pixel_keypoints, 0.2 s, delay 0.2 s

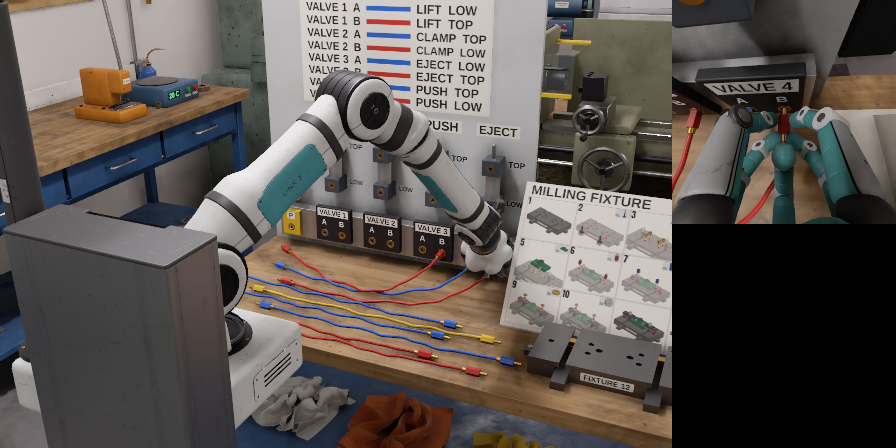R 341 94 1695, 28 38 88, 23 86 -45, 22, tips 0 -25 147, 23 -7 147, 5 10 144, 12 -17 93, -10 -2 145. Base. Camera 799, -3 -93 -38

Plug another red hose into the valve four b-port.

R649525506653547504658563508t500500500i500500499m494491493r500500501l511505493 B500500500
